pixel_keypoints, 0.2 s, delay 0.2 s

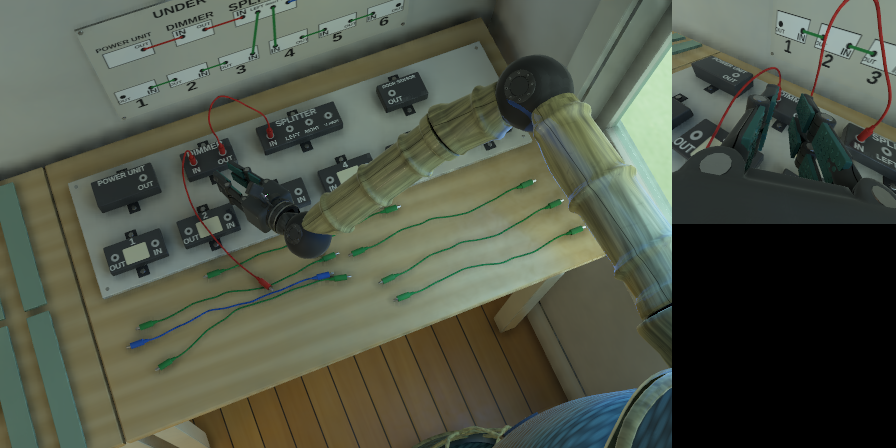R -209 -89 1590, -69 -47 55, 71 -60 36, 24. Camera 1571, 0 -35 -94

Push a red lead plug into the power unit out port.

R442465466405464489423448490
